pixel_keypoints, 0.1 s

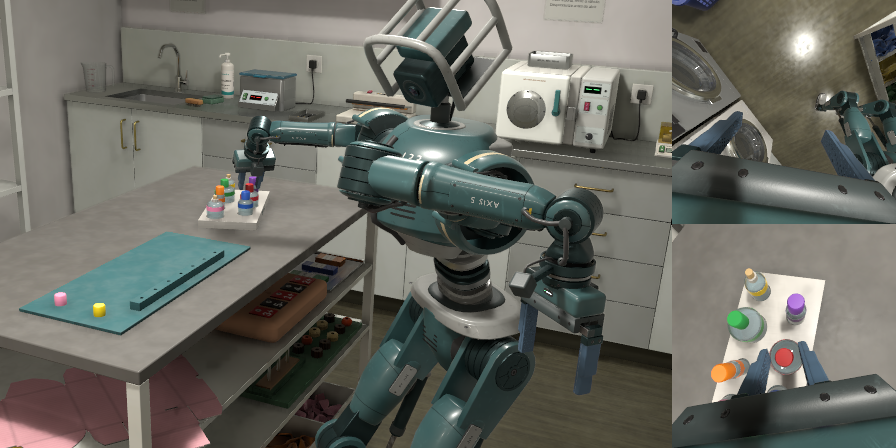R -249 -114 2260, -21 66 72, 93 -9 36, 40. L 292 187 1058, -4 95 32, -39 -31 87, 110. Base. Camera 706, 4 -95 -32

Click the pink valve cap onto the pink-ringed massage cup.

R419391498 L726582500 B500500500
